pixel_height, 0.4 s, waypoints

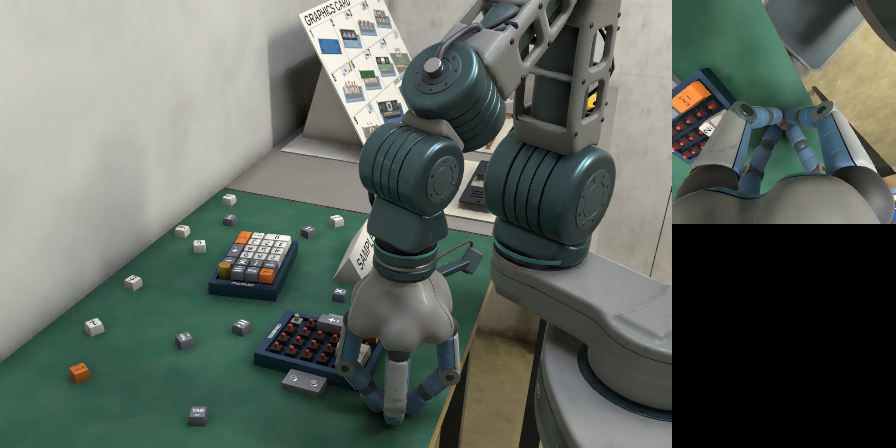R 68 511 595, 0 100 0, -11 0 -99, 14, tips 0 -16 157, 16 0 157, 0 17 157, -16 0 157. Base. Camera 530, 1 46 89, 100 -1 0

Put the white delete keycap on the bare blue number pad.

R394395021500498500486t500507497i488500494m500489494r512500494 B500500500
